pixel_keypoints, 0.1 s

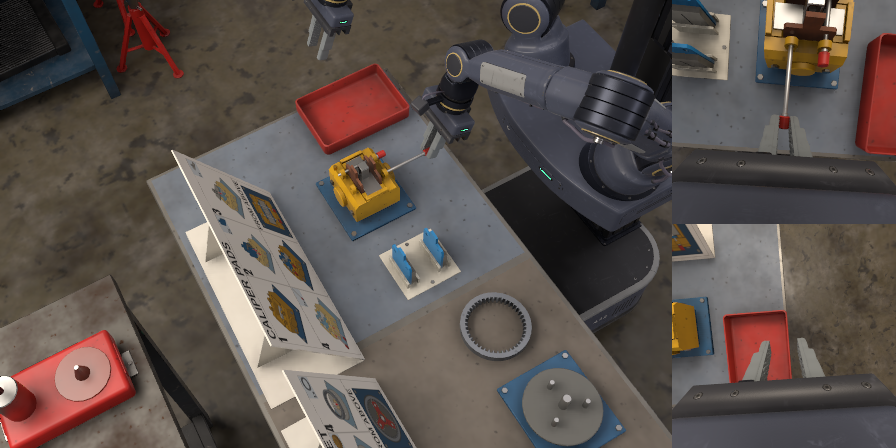R -37 -365 1600, -23 62 75, -48 -74 47, 34. L 187 -150 1542, -23 62 75, -47 -74 47, 12. Base. Camera 1367, -7 -50 -86

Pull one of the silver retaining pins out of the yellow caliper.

R494163500 L622314503598375501604386505
